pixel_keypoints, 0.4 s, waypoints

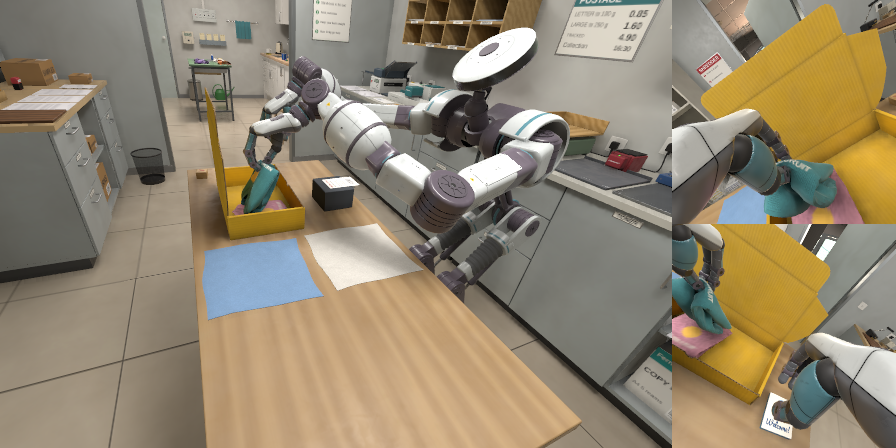R -219 -331 1191, -8 86 51, -92 14 -38, 31, tips 22 32 153, 30 84 155, 6 84 155. L -225 -177 933, -30 87 40, 87 8 49, 0, tips 20 -51 151, 31 -70 155, 5 -68 154. Base. Camera 525, 7 -85 -52

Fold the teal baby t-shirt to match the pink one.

R441319500449368502434369498t500500500i500500500m500500500 L434325480428387481421386480t504482493i498514494m501505497 B500500500
